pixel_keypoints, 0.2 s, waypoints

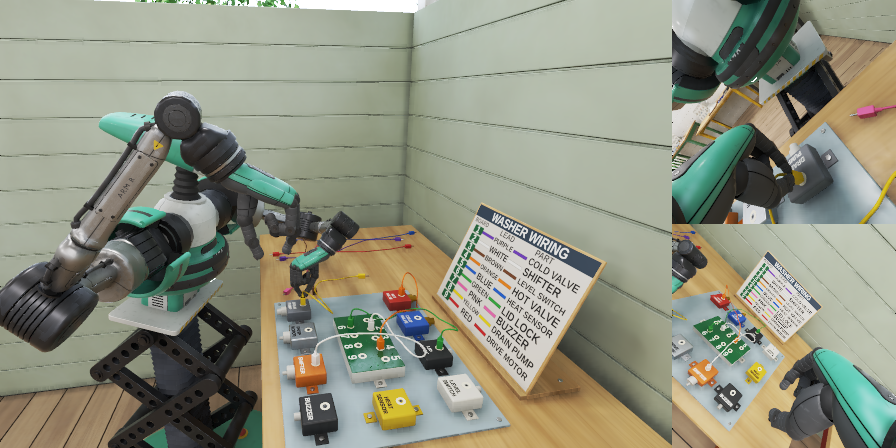R -94 35 575, 1 95 32, 92 -13 36, 15, tips 15 26 125, 15 68 125, 7 44 74, -10 40 66, -22 39 59. L -92 190 1075, -6 99 14, 98 3 19, 0, tips 15 -39 123, 16 -54 124, 6 -44 69, -10 -41 61, -22 -40 55. Base. Camera 594, 0 -95 -32

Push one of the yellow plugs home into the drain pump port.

R432416500425538498451531501t500500500i500500500m500500500r500500500l501500499 L469544503471607504464607504t501494499i501506498m500500498r499499499l500499499
